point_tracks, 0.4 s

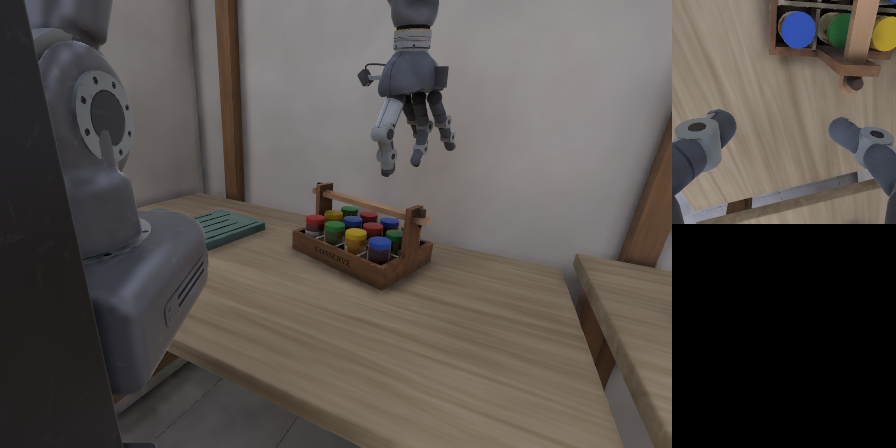R 124 -120 607, 1 92 40, 68 -29 67, 70, tips 0 -49 176, 30 124 157, 0 45 178, -30 125 157. Base. Camera 364, 5 -94 -33
0: (407.7, 86.9, 0.560)
1: (388.5, 161.8, 0.577)
2: (415.1, 153.8, 0.637)
3: (0.000, -0.049, 0.176)
4: (0.030, 0.124, 0.157)
5: (0.000, 0.045, 0.178)
6: (-0.030, 0.125, 0.157)
base: (0.000, 0.000, 0.000)

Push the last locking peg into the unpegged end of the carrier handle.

0: (405.8, 86.6, 0.558)
1: (386.4, 161.6, 0.573)
2: (413.5, 154.3, 0.634)
3: (0.000, -0.048, 0.176)
4: (0.030, 0.124, 0.158)
